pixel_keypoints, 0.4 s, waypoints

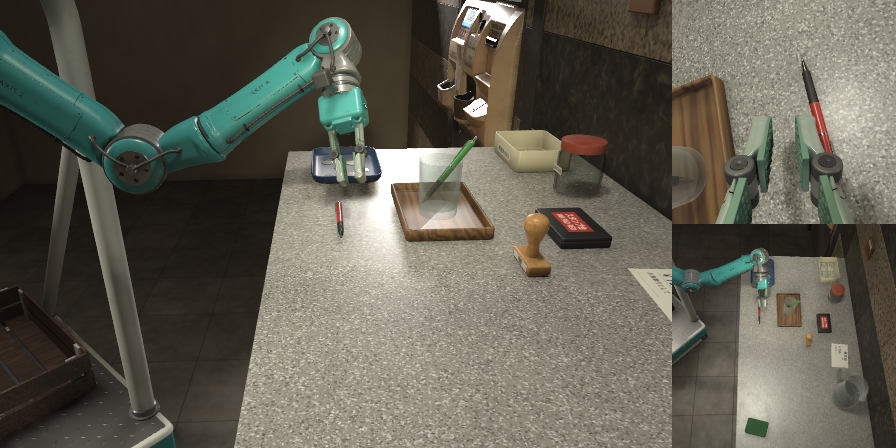R 23 -79 863, 10 95 -30, -95 19 27, 16. Camera 360, -2 -91 -41

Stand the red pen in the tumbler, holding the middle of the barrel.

R501348520514444514491445503
